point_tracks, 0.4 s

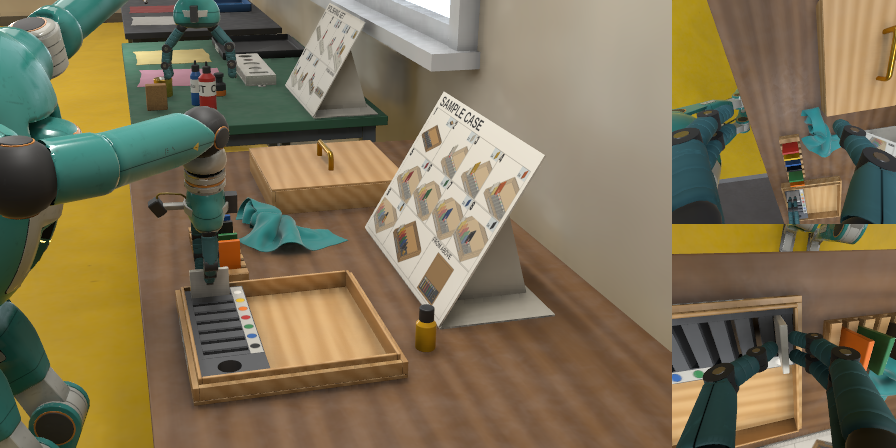R -197 70 1365, -4 85 52, -23 -51 83, 11, tips 0 -15 145, 12 13 147, -12 13 147. L -272 -306 1770, 0 93 36, 100 -1 1, 110, tips 0 64 146, 12 -63 146, -12 -63 146. Base. Camera 638, 0 -93 -36
0: (204.9, 201.2, 1.303)
1: (208.5, 274.2, 1.353)
2: (206.4, 263.0, 1.378)
3: (0.000, -0.015, 0.145)
4: (0.012, 0.013, 0.147)
5: (-0.012, 0.013, 0.147)
10: (195.4, 8.8, 1.727)
11: (231.5, 69.7, 1.771)
12: (166.6, 70.1, 1.770)
13: (0.000, 0.064, 0.146)
14: (0.012, -0.063, 0.146)
15: (-0.012, -0.063, 0.146)
base: (0.000, 0.000, 0.000)

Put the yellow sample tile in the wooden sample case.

0: (204.0, 186.6, 1.299)
1: (207.8, 260.6, 1.347)
2: (205.6, 249.1, 1.374)
4: (0.012, 0.014, 0.147)
5: (-0.012, 0.014, 0.147)
10: (195.4, 8.8, 1.727)
11: (231.6, 69.7, 1.771)
12: (166.6, 70.1, 1.770)
13: (0.000, 0.064, 0.145)
